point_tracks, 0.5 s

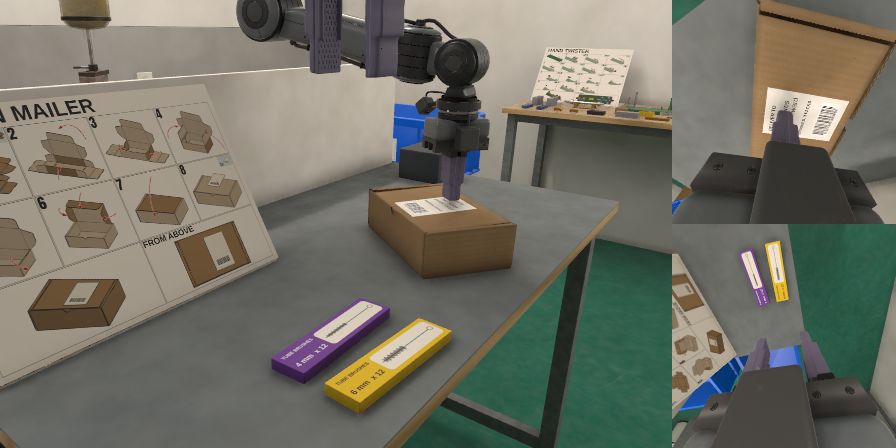R 13 -130 425, 0 94 34, 76 22 -61, 46. L 193 -54 906, -1 94 34, -96 9 -27, 0. Base. Camera 1099, 1 -94 -34
0: (354.1, -118.3, 0.384)
1: (320.3, 56.5, 0.445)
2: (385.8, 59.8, 0.405)
10: (456.2, 118.7, 0.865)
11: (444.8, 191.1, 0.904)
12: (455.5, 190.2, 0.909)
base: (0.000, 0.000, 0.000)

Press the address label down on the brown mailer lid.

0: (354.6, -118.8, 0.384)
1: (321.1, 56.2, 0.445)
2: (386.6, 59.3, 0.405)
10: (464.9, 122.6, 0.872)
11: (453.2, 194.3, 0.910)
12: (463.8, 193.4, 0.916)
